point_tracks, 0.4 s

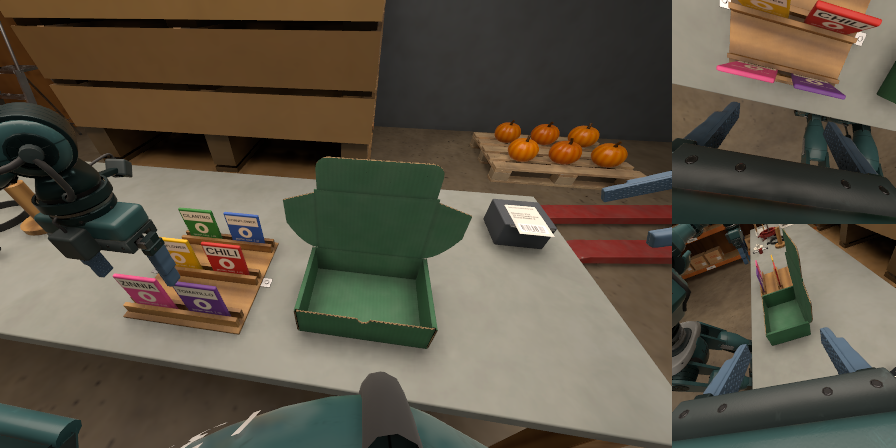R 390 -14 339, -87 23 43, 22 -61 76, 88. L -306 74 399, 0 76 65, 99 10 -11, 106. Base. Head 9 41. Camera 492, 0 -75 -66
0: (783.7, 185.5, 0.288)
1: (666.0, 239.3, 0.298)
2: (610.5, 190.6, 0.380)
10: (86.8, 208.9, 0.321)
11: (173.1, 276.1, 0.392)
12: (98.5, 266.3, 0.406)
base: (0.000, 0.000, 0.000)
head: (0.151, 0.720)

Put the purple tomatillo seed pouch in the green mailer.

0: (784.0, 185.2, 0.287)
1: (666.2, 239.2, 0.298)
2: (610.6, 190.4, 0.380)
10: (128.6, 216.1, 0.346)
11: (202.4, 278.3, 0.417)
12: (131.6, 268.5, 0.431)
head: (0.150, 0.718)
